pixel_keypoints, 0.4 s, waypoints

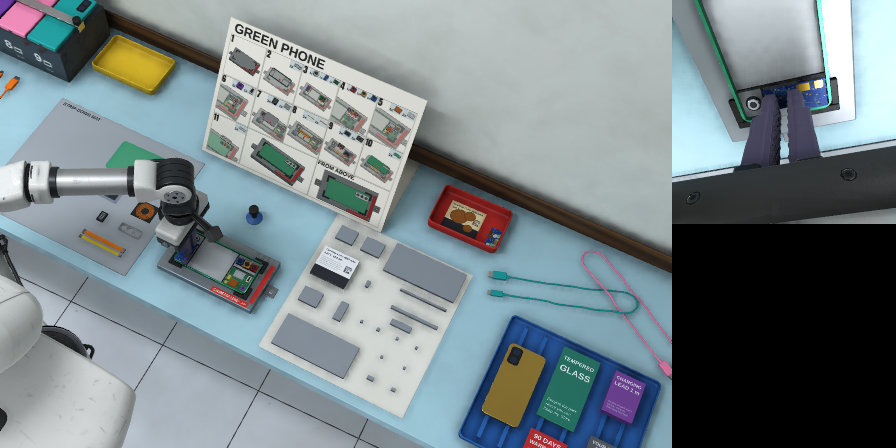R -287 38 1808, -3 51 86, -45 76 -47, 8. Base. Camera 1627, 4 -50 -86

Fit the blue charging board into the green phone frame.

R346482502356523501350536503 B500500500
